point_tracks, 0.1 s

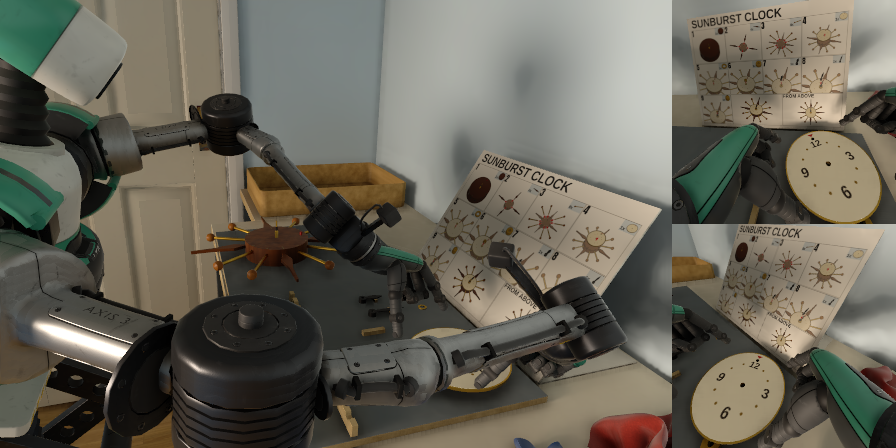R 234 192 651, -37 68 63, 74 -20 65, 72, tips 15 -12 123, 15 105 124, 6 43 74, -10 40 66, -22 39 59. L 137 148 755, 32 95 -4, -73 22 -65, 72, tips 15 12 123, 15 -105 124, 7 -44 74, -10 -40 66, -21 -39 60. Base. Camera 457, 3 -94 -34
0: (562.9, 313.2, 0.576)
1: (487.0, 375.7, 0.622)
2: (520.4, 349.6, 0.681)
3: (0.015, -0.012, 0.123)
4: (0.015, 0.105, 0.124)
5: (0.006, 0.043, 0.074)
6: (-0.010, 0.040, 0.066)
7: (-0.022, 0.039, 0.059)
10: (396.3, 244.2, 0.760)
11: (401.9, 325.6, 0.725)
12: (437.2, 305.9, 0.785)
13: (0.015, 0.012, 0.123)
14: (0.015, -0.105, 0.124)
15: (0.007, -0.044, 0.074)
16: (-0.010, -0.040, 0.066)
17: (-0.021, -0.039, 0.060)
base: (0.000, 0.000, 0.000)

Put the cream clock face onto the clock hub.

0: (561.3, 314.5, 0.577)
1: (486.2, 376.8, 0.623)
2: (519.4, 350.7, 0.682)
3: (0.015, -0.013, 0.124)
5: (0.006, 0.043, 0.073)
6: (-0.010, 0.040, 0.065)
7: (-0.021, 0.039, 0.059)
10: (395.7, 245.8, 0.761)
11: (401.5, 327.1, 0.727)
12: (436.7, 307.2, 0.786)
